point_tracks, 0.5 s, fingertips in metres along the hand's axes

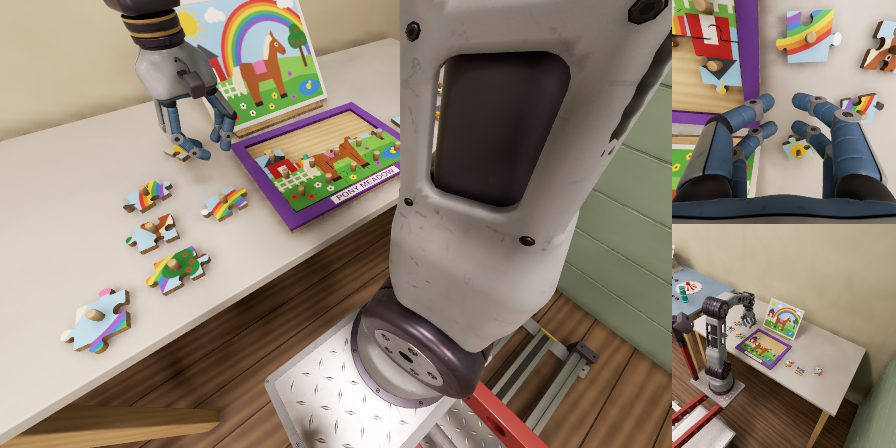R -223 -142 432, 0 61 80, -75 53 -41, 18, tips 18 -18 146, 18 17 146, -18 16 146, -18 -16 146. Base. Camera 328, 0 -61 -79
0: (172.9, 66.3, 0.337)
1: (218.7, 138.0, 0.440)
2: (197.8, 146.6, 0.425)
3 thumb: (0.018, -0.018, 0.146)
4 index: (0.018, 0.017, 0.146)
5 middle: (-0.018, 0.016, 0.146)
6 ring: (-0.018, -0.016, 0.146)
base: (0.000, 0.000, 0.000)

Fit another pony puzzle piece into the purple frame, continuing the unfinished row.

0: (78.2, 79.5, 0.314)
1: (149.8, 151.0, 0.418)
2: (125.8, 162.9, 0.399)
4 index: (0.018, 0.018, 0.147)
5 middle: (-0.018, 0.018, 0.147)
6 ring: (-0.018, -0.018, 0.146)
